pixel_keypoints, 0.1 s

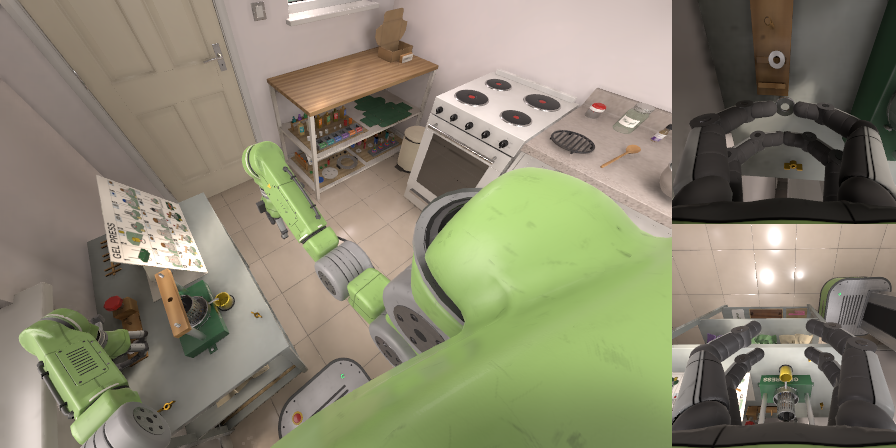R -167 4 754, 0 59 81, 61 64 -47, 49, tips 18 -33 147, 18 33 147, -18 33 147, -18 -33 147. L -582 378 686, -5 62 79, 81 -44 39, 15, tips 18 16 131, 18 -15 132, -18 -6 130, -18 6 130. Base. Camera 847, 0 -59 -81

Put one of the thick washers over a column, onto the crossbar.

R439462500440489503453512497t500500500i500500500m500500500r500500500 L263657457299671459291679467t500496497i500508496m500504498r500496498 B500500500
